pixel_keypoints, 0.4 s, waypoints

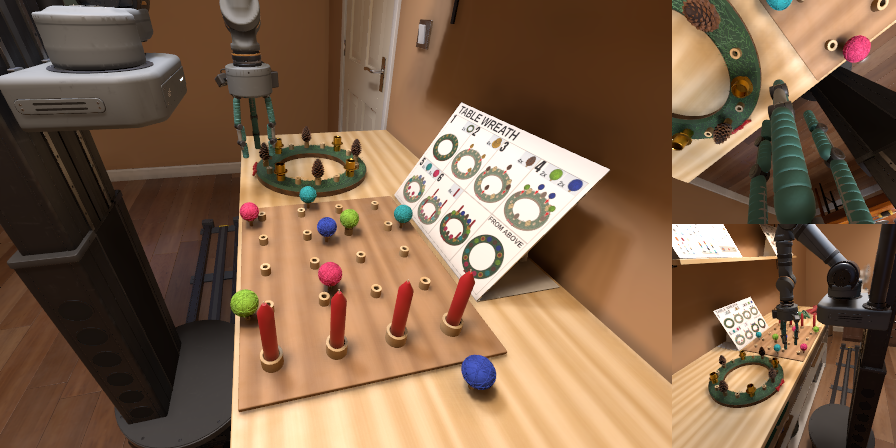R -203 -197 825, -2 82 57, 26 55 -79, 60. Base. Camera 457, 3 -83 -56

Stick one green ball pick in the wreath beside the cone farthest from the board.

R409336314418408339415430322 B500500500
